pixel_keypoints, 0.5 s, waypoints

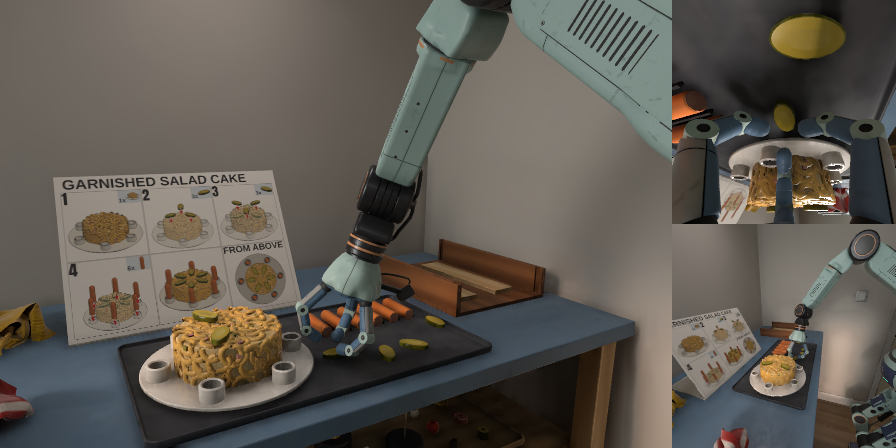R -10 190 768, -34 94 10, -29 0 -96, 35, tips 0 -26 132, 22 13 132, -21 13 132. Base. Camera 352, 1 -98 -19

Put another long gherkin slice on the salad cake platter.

R519590503498687501488701507t500503500i498499500m502499500 B500500500
